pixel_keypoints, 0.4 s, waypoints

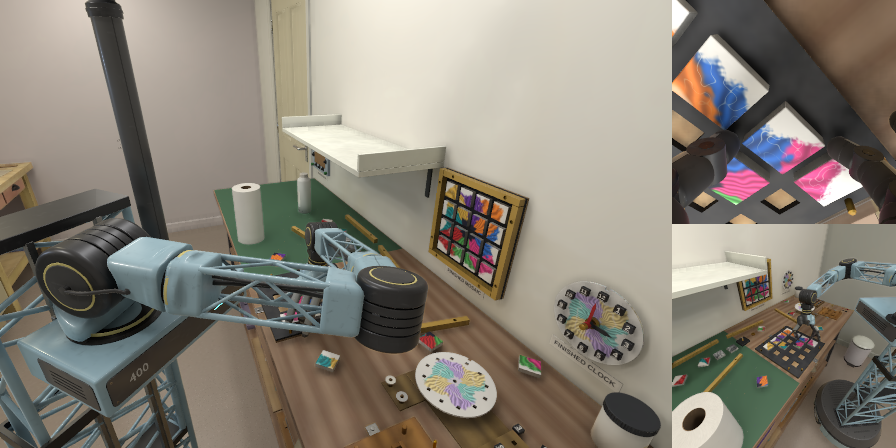R -82 277 1135, -15 88 46, -37 38 -85, 77, tips 0 -51 176, 30 97 175, 0 49 178, -30 98 175. Base. Camera 1734, 1 -91 -42

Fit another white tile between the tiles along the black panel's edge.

R479571487483603492468630485t500499500i500508496m500501500r500508495 B500500500
